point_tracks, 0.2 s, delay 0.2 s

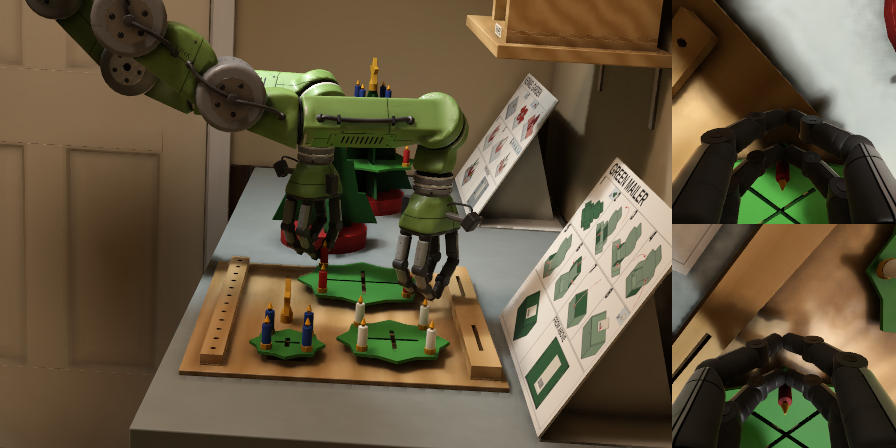R 134 97 1694, -6 96 26, -71 14 -69, 0, tips 18 -7 146, 18 6 146, -18 7 146, -18 -6 146. L -43 41 1864, -6 96 26, 70 -14 70, 0, tips 18 8 146, 18 -5 146, -18 -6 146, -18 7 146. Base. Camera 578, 6 -96 -26
0: (429.7, 210.4, 1.663)
1: (427.7, 285.6, 1.701)
2: (419.1, 288.1, 1.687)
3: (0.018, -0.007, 0.146)
4: (0.018, 0.006, 0.146)
5: (-0.018, 0.007, 0.146)
6: (-0.018, -0.006, 0.146)
10: (313.4, 177.6, 1.833)
11: (313.7, 246.7, 1.871)
12: (305.1, 248.6, 1.857)
13: (0.018, 0.008, 0.146)
14: (0.018, -0.005, 0.146)
15: (-0.018, -0.006, 0.146)
16: (-0.018, 0.007, 0.146)
base: (0.000, 0.000, 0.000)

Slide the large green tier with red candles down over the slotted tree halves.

0: (425.1, 213.8, 1.670)
1: (423.3, 288.6, 1.708)
2: (414.7, 291.1, 1.694)
3: (0.018, -0.005, 0.144)
4: (0.018, 0.003, 0.145)
5: (-0.018, 0.004, 0.144)
6: (-0.018, -0.003, 0.144)
10: (315.6, 182.5, 1.829)
11: (316.1, 251.6, 1.867)
12: (307.4, 253.6, 1.853)
13: (0.018, 0.005, 0.144)
14: (0.018, -0.001, 0.145)
15: (-0.018, -0.003, 0.144)
16: (-0.018, 0.003, 0.145)
